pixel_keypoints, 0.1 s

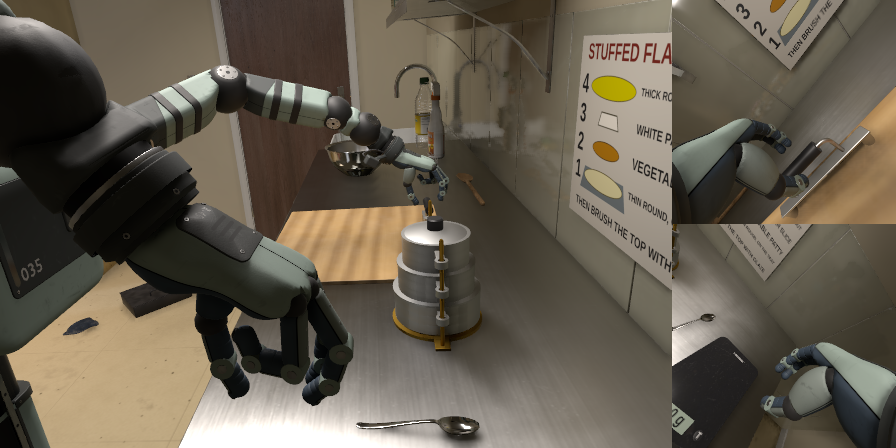R -37 94 290, 9 93 35, 99 -5 -12, 34, tips 12 16 105, 20 62 105, 6 63 105, -8 34 55. L 199 -57 1040, 26 91 31, -96 22 18, 40, tips 12 -13 104, 20 -66 105, 6 -66 105, -8 -34 55. Base. Camera 418, -9 -93 -35

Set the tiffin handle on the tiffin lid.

R409446500400729500478728501t500500500i500501500m500500500r500500500 L578388504575472505606462504t500501500i500501500m500500500r500500500 B500500500
